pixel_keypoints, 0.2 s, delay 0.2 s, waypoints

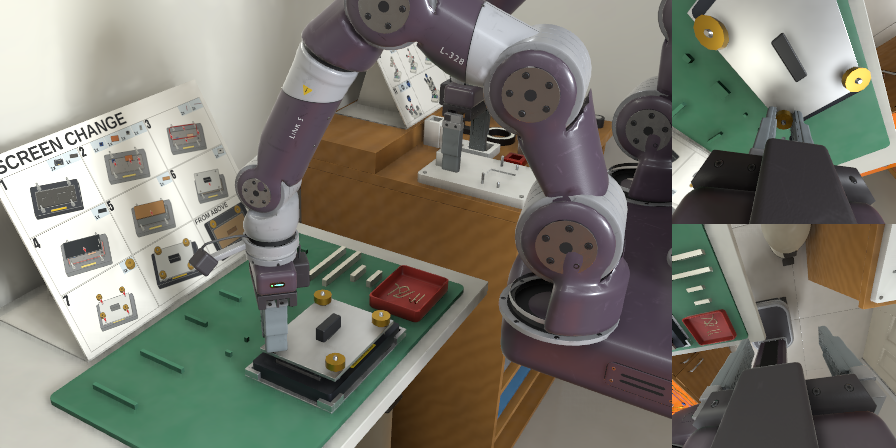R 211 -117 1307, 0 88 47, 54 -39 75, 94. L -82 147 1054, -1 88 47, 21 46 -86, 23. Base. Camera 682, 1 -88 -47

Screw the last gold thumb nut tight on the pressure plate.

R633287500612410500641376500 L435546499439681495436646504 B500500500
